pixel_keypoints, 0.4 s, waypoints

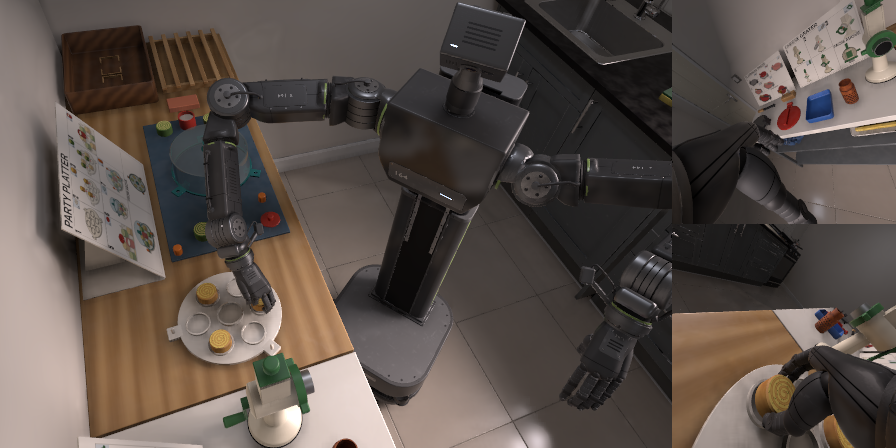R -179 178 1145, -8 62 78, 64 63 -44, 41, tips 12 12 104, 20 65 105, 5 65 105, -9 35 47, -18 35 43. L 399 248 804, -8 62 78, 52 -64 56, 81, tips 13 10 103, 18 -89 104, 3 -90 105, -11 -90 102, -24 -88 86. Base. Camera 1062, 8 -62 -78

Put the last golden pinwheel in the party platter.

R422573508416599509433628506t500499500i500501500m500501500r500500500l501499501 L773674500 B500500500
